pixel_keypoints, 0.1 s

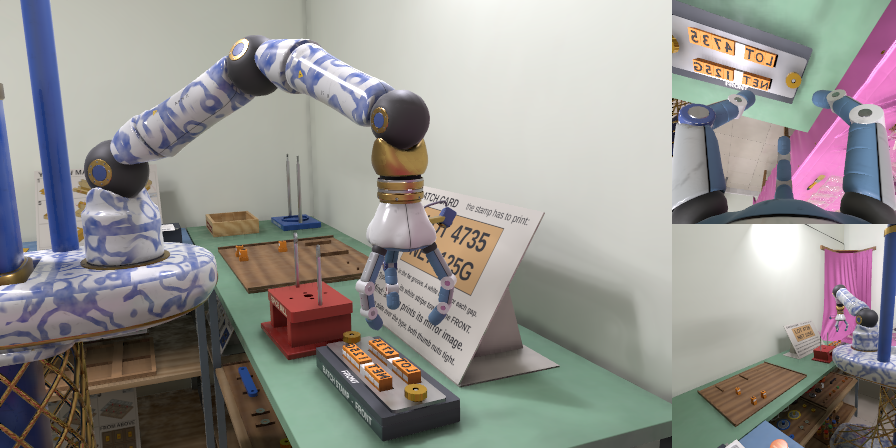R 87 116 764, 3 98 18, 14 18 -97, 73, tips 0 -45 147, 38 22 147, -39 22 147. Base. Camera 422, -3 -98 -18

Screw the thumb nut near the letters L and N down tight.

done
